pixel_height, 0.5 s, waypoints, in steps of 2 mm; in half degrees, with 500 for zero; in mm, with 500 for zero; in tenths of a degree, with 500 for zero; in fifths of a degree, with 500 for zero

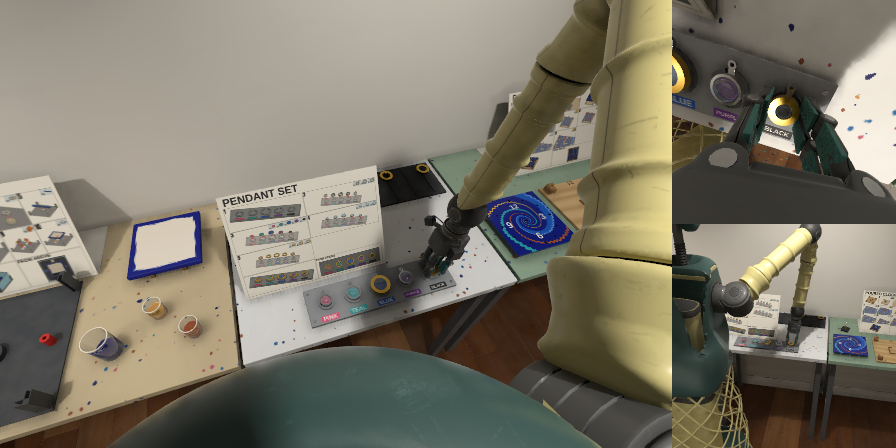R 280 774 471, -11 99 -5, 95 12 29, 37. Base. Head -16 51. Camera 1639, 0 78 63, 100 0 0

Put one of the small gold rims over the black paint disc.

R431266430503500490490 B500500500
